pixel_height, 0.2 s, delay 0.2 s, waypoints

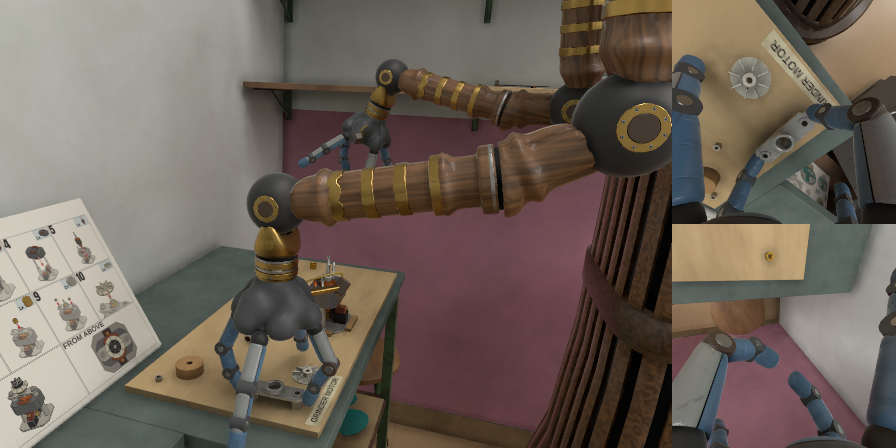R 43 223 1282, -33 91 27, -42 -39 82, 24, tips 0 -22 163, 146 0 157, 0 22 163, -143 0 160. L -74 432 622, -1 100 0, 97 1 -26, 86, tips 0 53 178, 127 0 172, 0 -53 179, -126 0 172. Base. Camera 471, 1 27 96, 100 -4 0

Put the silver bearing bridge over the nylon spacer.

R347174248500499500631t500428520i467500521m500575519r528500517 L274386038500500501485t500487497i494500503m500519495r509500505 B500500500
